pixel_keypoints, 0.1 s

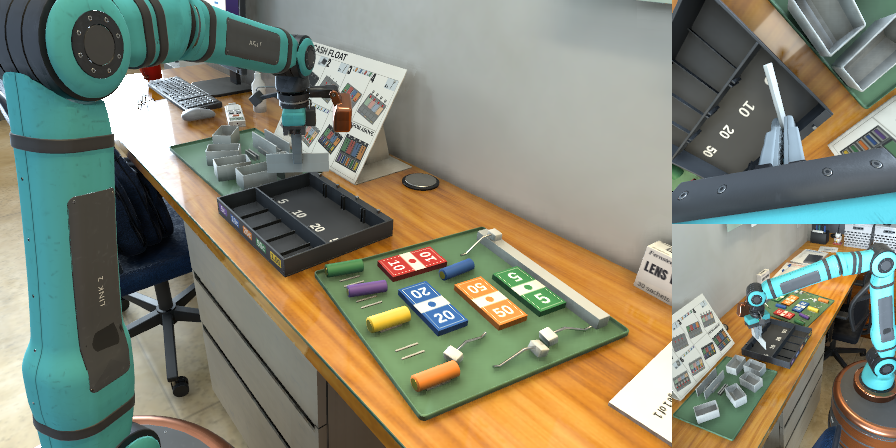R -86 -151 1163, 2 86 51, -2 -51 86, 3. Camera 561, 0 -87 -50

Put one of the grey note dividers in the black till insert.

R475337445479419450477415446
